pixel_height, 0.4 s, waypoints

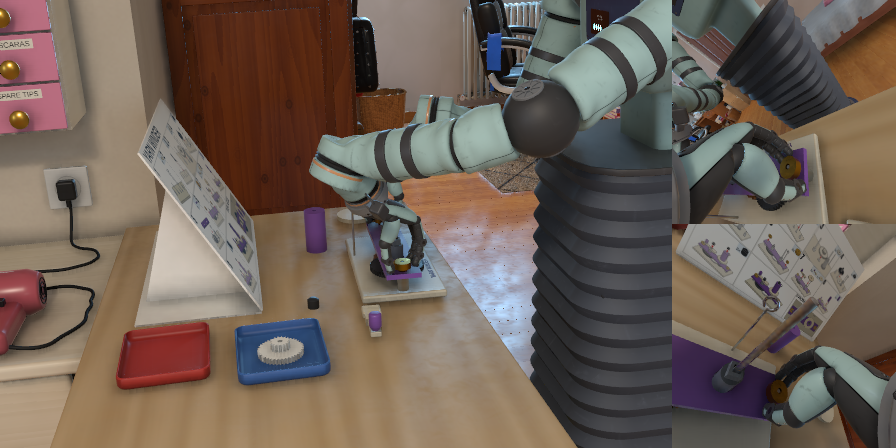R 56 470 1344, 1 100 -1, -93 1 36, 31, tips 12 17 104, 20 61 106, 6 61 105. L 74 470 1127, 0 100 1, -78 0 -63, 31, tips 13 -17 104, 20 -61 106, 5 -61 106. Base. Camera 529, -2 34 94, 100 6 0

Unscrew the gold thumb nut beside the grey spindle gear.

R381216059501501501501t500500501i500500500m500500500 L401261060499501500501t500501500i500500500m500500500 B501500500
